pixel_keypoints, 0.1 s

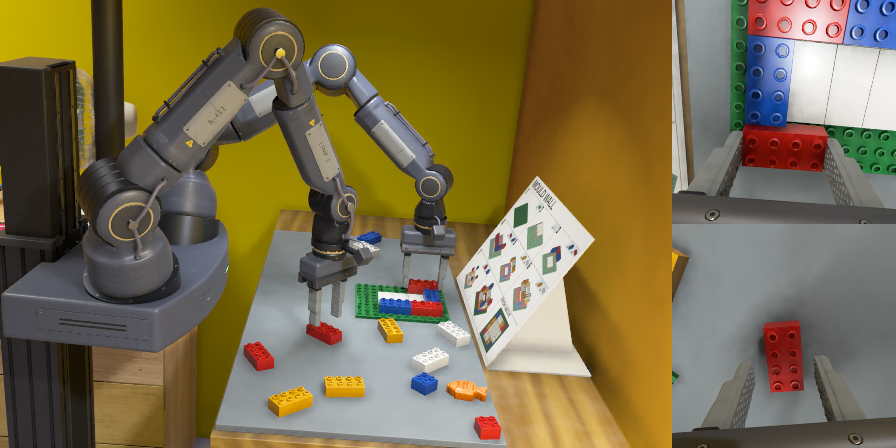R -19 169 1407, -6 95 31, -67 19 -71, 48. L 187 126 1622, -7 95 32, -100 -7 -1, 63. Base. Camera 666, 7 -95 -32

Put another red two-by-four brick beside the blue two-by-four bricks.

R493544500 L591512501569589501601592501 B500500500
